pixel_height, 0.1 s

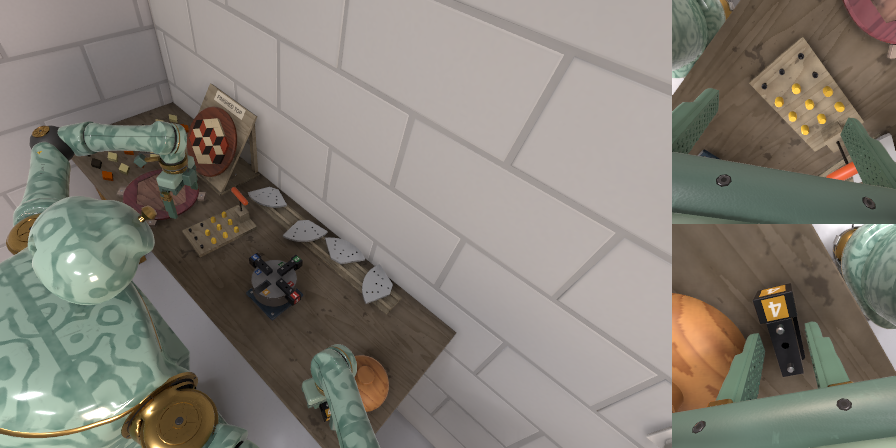R 74 962 281, 0 100 0, -92 0 -38, 38. L -350 800 756, -1 100 0, 23 0 97, 110. Base. Camera 992, 8 75 66, 99 -10 0

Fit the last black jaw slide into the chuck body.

R324398030500500500462 L183198193 B500500500
